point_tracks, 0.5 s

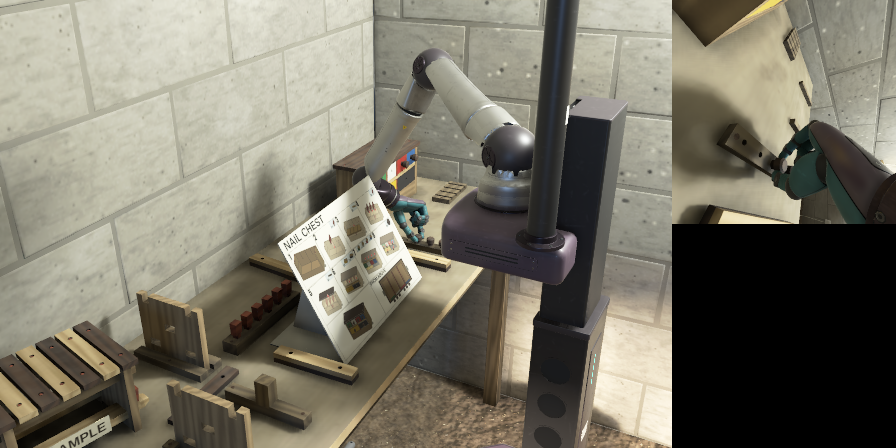R 230 35 2001, 41 91 7, 65 -35 68, 7, tips 15 30 124, 16 61 125, 6 44 68, -10 40 60, -21 40 54. Base. Camera 930, -3 -90 -43
0: (399.7, 196.3, 1.993)
1: (414.2, 237.1, 1.992)
2: (419.8, 233.6, 2.010)
3: (0.015, 0.030, 0.124)
4: (0.016, 0.061, 0.125)
5: (0.006, 0.044, 0.068)
6: (-0.010, 0.040, 0.060)
7: (-0.021, 0.040, 0.054)
base: (0.000, 0.000, 0.000)

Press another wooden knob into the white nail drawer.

0: (402.4, 181.5, 1.980)
1: (414.3, 223.0, 1.991)
2: (418.3, 220.6, 2.005)
3: (0.017, 0.047, 0.119)
4: (0.018, 0.046, 0.119)
5: (0.007, 0.044, 0.063)
6: (-0.010, 0.041, 0.057)
7: (-0.021, 0.041, 0.051)
